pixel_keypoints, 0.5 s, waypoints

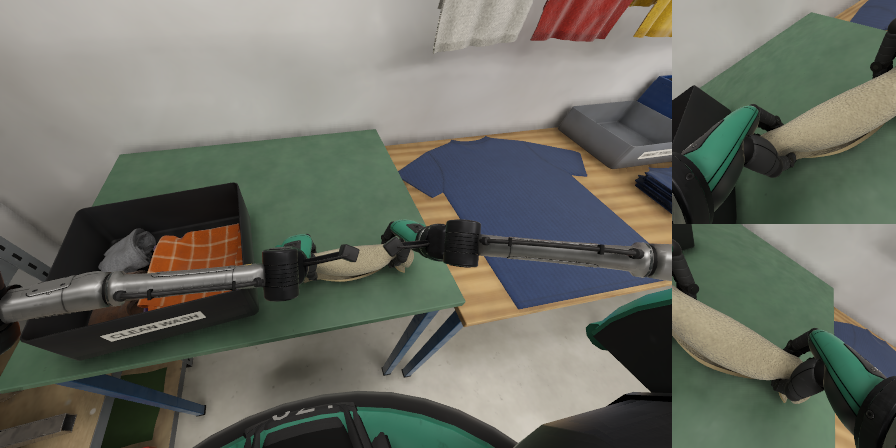R 124 73 621, -18 63 75, -19 -77 60, 16, tips 16 28 124, 24 59 125, 7 59 125, -10 41 59, -21 41 54. L -53 98 598, 16 58 80, 20 77 -60, 17, tips 15 -28 124, 24 -60 126, 6 -60 125, -10 -42 59, -21 -41 53. Base. Head -11 49. Camera 1411, 1 -64 -77

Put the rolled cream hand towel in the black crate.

R569426302546503336542491325t499507498i499496499m500497499r500499500l500499500 L424454285452524328451509317t500493498i499503499m500503499r500500500l500501500 B500500500
